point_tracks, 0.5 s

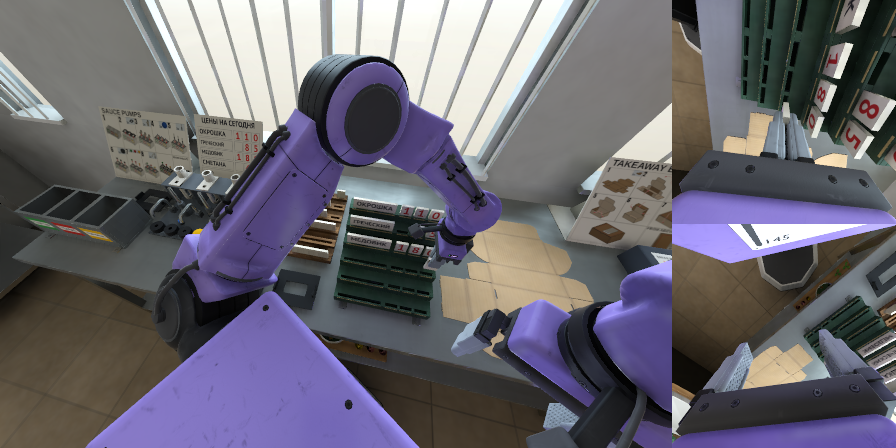R 197 178 258, 0 63 78, -73 -53 43, 94. L 264 100 600, 0 63 78, 22 -76 61, 7. Base. Head 43 51. Camera 694, 0 -63 -78
0: (602.6, 361.8, 0.165)
1: (563.4, 422.1, 0.234)
2: (458.0, 339.6, 0.283)
10: (452.2, 234.1, 0.506)
11: (433.5, 256.2, 0.608)
12: (434.0, 264.9, 0.591)
base: (0.000, 0.000, 0.000)
head: (0.753, 0.892)

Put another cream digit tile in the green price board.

0: (602.3, 362.1, 0.165)
1: (563.2, 422.3, 0.234)
2: (457.8, 339.7, 0.283)
10: (447.6, 239.5, 0.524)
11: (430.5, 261.2, 0.623)
12: (430.8, 267.6, 0.611)
